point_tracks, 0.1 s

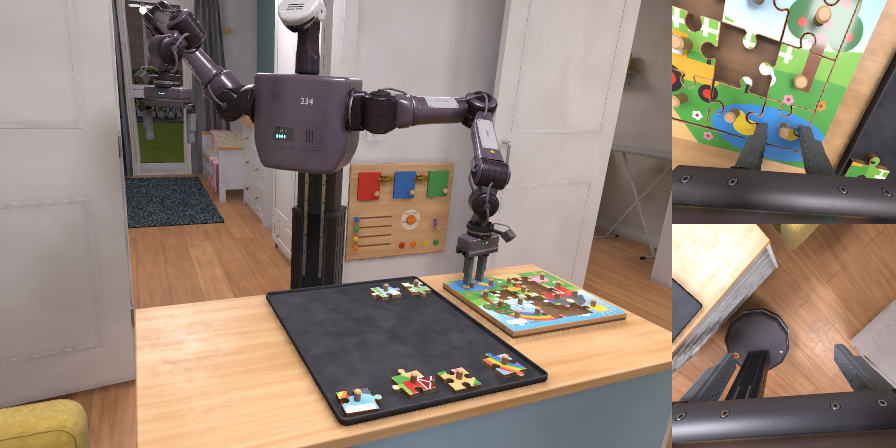R -422 -222 1264, -5 96 28, -95 -13 27, 110. L 369 145 1337, -4 96 28, -84 12 -53, 36. Base. Camera 547, 5 -96 -28
0: (166.7, 86.6, 1.230)
1: (191.4, 137.6, 1.247)
2: (147.1, 133.5, 1.282)
10: (478.0, 234.5, 1.303)
11: (465.0, 278.8, 1.323)
12: (479.6, 275.2, 1.352)
base: (0.000, 0.000, 0.000)

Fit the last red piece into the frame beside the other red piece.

0: (166.6, 86.6, 1.231)
1: (191.3, 137.6, 1.247)
2: (147.0, 133.5, 1.282)
10: (479.3, 223.7, 1.296)
11: (466.2, 268.4, 1.315)
12: (480.8, 265.0, 1.345)
